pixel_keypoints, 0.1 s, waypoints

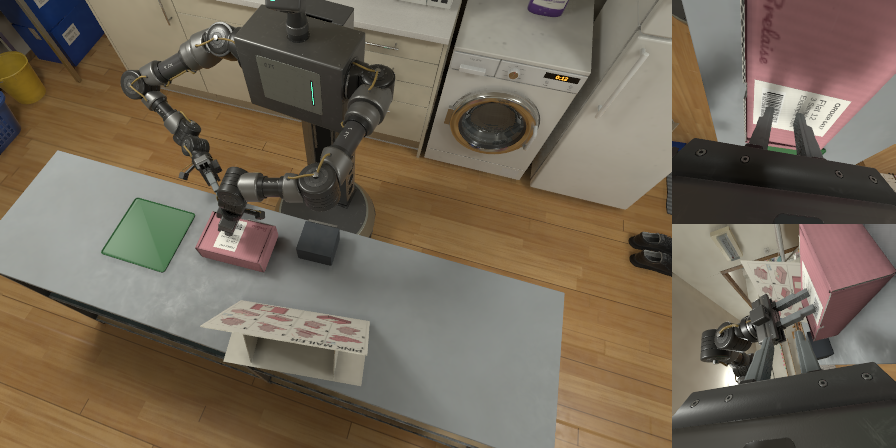R -393 -109 1338, 49 78 -39, 4 43 90, 30. L -350 14 1335, -27 42 87, -26 84 -48, 29. Base. Camera 1261, -2 -47 -88

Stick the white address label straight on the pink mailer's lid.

R363395491373423481380443501 L396476488391512487398490491 B500500500
